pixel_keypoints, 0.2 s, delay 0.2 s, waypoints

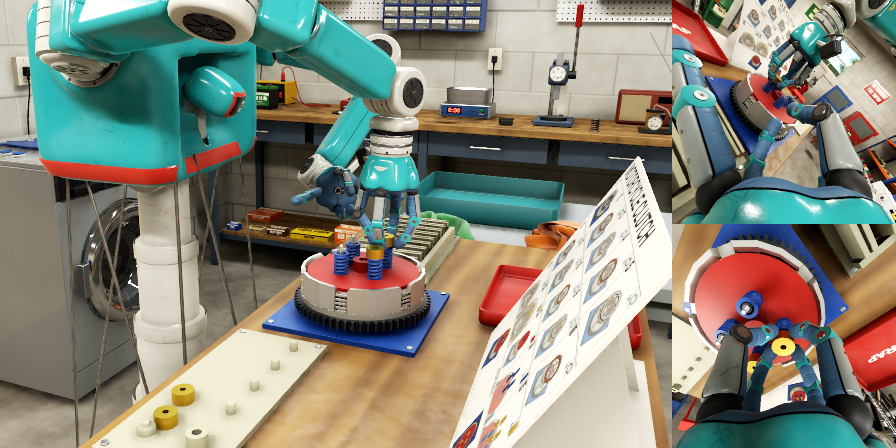R 74 22 942, -3 96 27, 93 13 -35, 22, tips 0 -18 124, 17 0 124, 0 18 124, -18 0 124. L 24 -41 1096, 27 26 -93, 3 -96 -26, 12, tips 0 13 123, 96 0 109, 0 -13 123, -93 0 111. Base. Camera 1242, 2 -96 -28

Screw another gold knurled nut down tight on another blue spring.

R553400500545516504551524496t500509495i487500493m500487493r514500493 L495441499513451500512473499t500500500i500500500m500500500r498500498 B500500500
